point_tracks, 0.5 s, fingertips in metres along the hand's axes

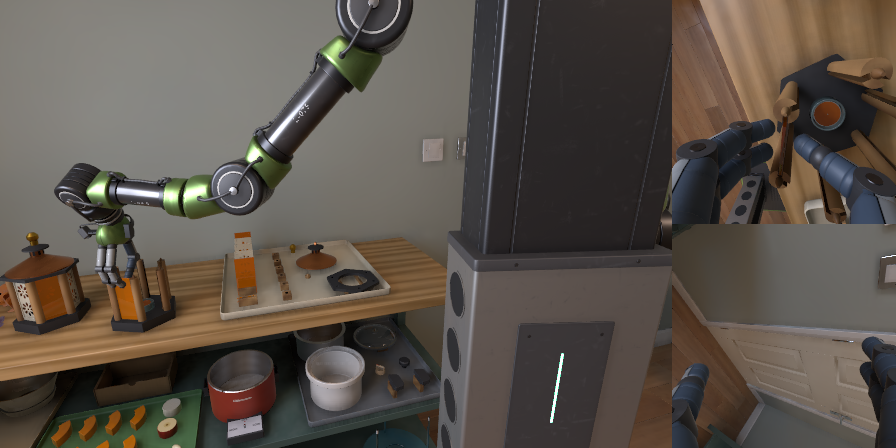R 558 -92 1087, 10 27 96, 3 -96 27, 126, tips 0 -75 146, 12 74 147, -12 74 147. L -503 129 864, 2 98 20, 15 -20 97, 16, tips 0 17 145, 12 -16 147, -12 -16 147. Base. Camera 487, -3 -96 -29
0: (540.8, 176.1, 0.972)
1: (526.0, 215.5, 1.067)
2: (520.6, 169.2, 1.107)
3 thumb: (0.000, -0.075, 0.146)
4 index: (0.012, 0.074, 0.147)
5 middle: (-0.012, 0.074, 0.147)
10: (114.3, 228.1, 0.840)
11: (126.8, 275.3, 0.881)
12: (115.9, 280.5, 0.846)
13 thumb: (0.000, 0.017, 0.145)
14 index: (0.012, -0.016, 0.147)
15 middle: (-0.012, -0.016, 0.147)
base: (0.000, 0.000, 0.000)

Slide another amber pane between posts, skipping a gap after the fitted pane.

0: (540.9, 176.1, 0.972)
1: (526.0, 215.5, 1.067)
2: (520.7, 169.2, 1.107)
10: (127.9, 206.5, 0.845)
11: (140.8, 253.8, 0.891)
12: (129.6, 259.1, 0.849)
13 thumb: (0.000, 0.020, 0.145)
14 index: (0.012, -0.019, 0.147)
15 middle: (-0.012, -0.019, 0.147)
